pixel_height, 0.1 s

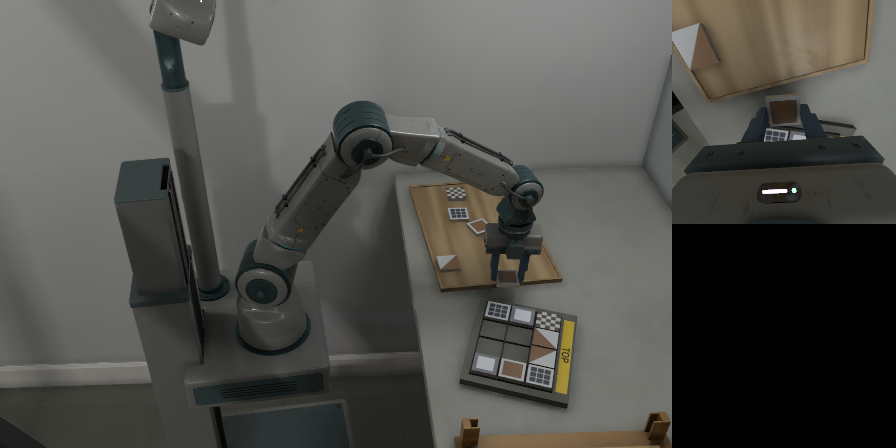R 340 1032 1164, 0 100 -1, 100 0 -7, 46. Base. Camera 1096, -2 61 80, 100 3 0

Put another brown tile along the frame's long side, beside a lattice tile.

R500292060500514500496 B500500500
